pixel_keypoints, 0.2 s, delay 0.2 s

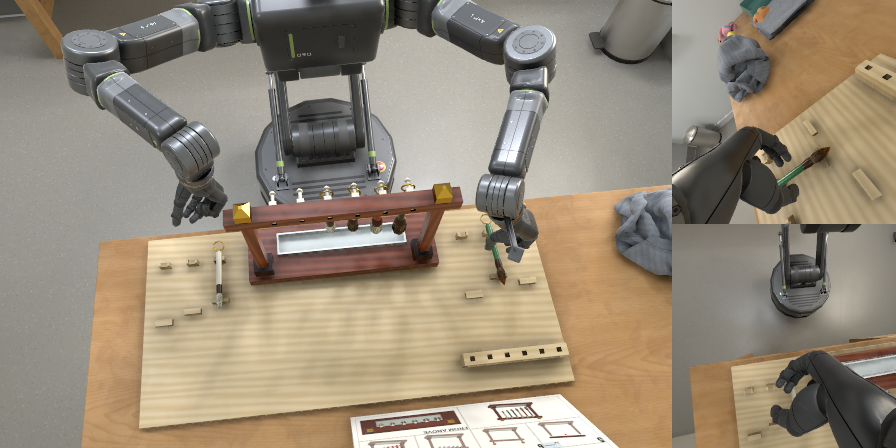R -298 -13 1017, -49 74 46, 40 -27 87, 23, tips 15 28 124, 24 66 125, 6 66 125, -10 40 66, -21 39 60. L 347 46 1092, -22 42 88, -97 0 -24, 32, tips 15 -24 125, 23 -70 126, 6 -70 125, -10 -40 66, -22 -39 60. Base. Camera 1090, -2 -41 -91

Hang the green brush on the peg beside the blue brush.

R362420494332494500351485502t500500500i500500500m500499500r500500500l500499500 L693495500649531499674531501t500500500m500500500r500500499l500499500 B500500500
